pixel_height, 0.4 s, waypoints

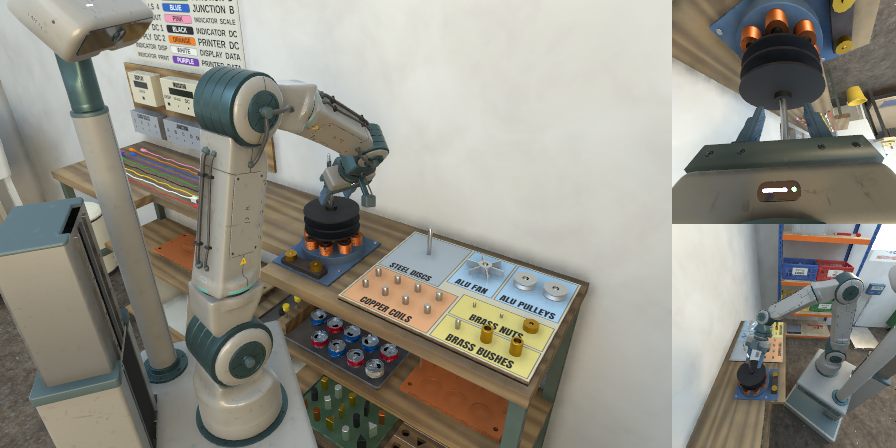R -21 502 1025, -32 76 56, -87 0 -50, 56. Base. Camera 668, -2 49 87, 100 4 0

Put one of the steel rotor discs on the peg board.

R331202138500500499500 B500500500
